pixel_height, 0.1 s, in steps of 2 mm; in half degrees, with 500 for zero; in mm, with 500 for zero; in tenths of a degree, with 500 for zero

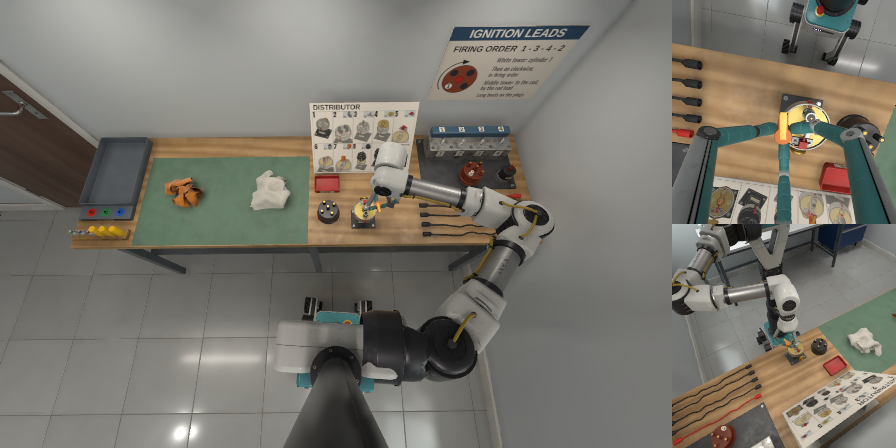R 148 962 448, 0 100 0, -94 0 34, 17, tips 0 -16 198, 13 7 199, -12 7 199. Base. Camera 1922, 0 93 36, 100 0 0

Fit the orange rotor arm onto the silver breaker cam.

R366203479500519501485t500511496i483491493m517490493 B500500500
